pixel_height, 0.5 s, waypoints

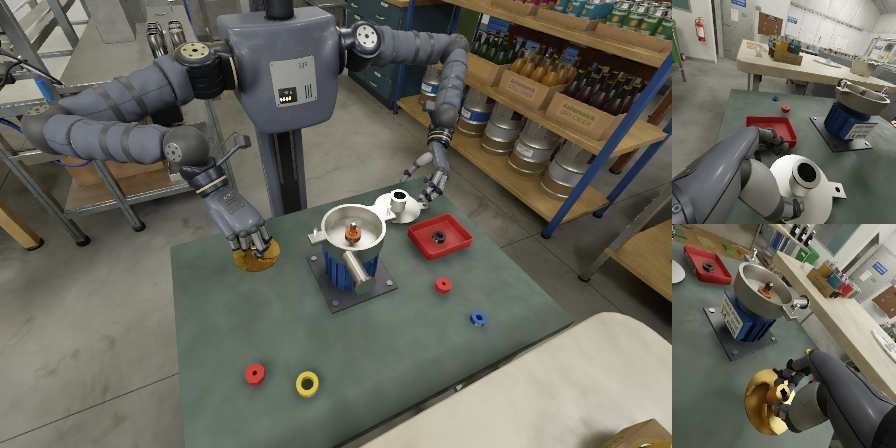R -166 486 417, 0 100 0, 78 0 -63, 16, tips 15 32 124, 26 63 125, 5 62 124, -10 40 59, -21 40 54. L 213 523 655, -67 66 -34, -45 1 89, 69, tips 15 -5 124, 24 -89 126, 7 -89 125, -10 -40 66, -21 -39 59. Camera 591, 1 71 70, 100 -1 0

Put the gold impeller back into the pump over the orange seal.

R278206210500502500485t502521492i496485495m501490495r500501497l500501498 L413187068500500500499t500501500i500500499m500500500r500500499l500500500
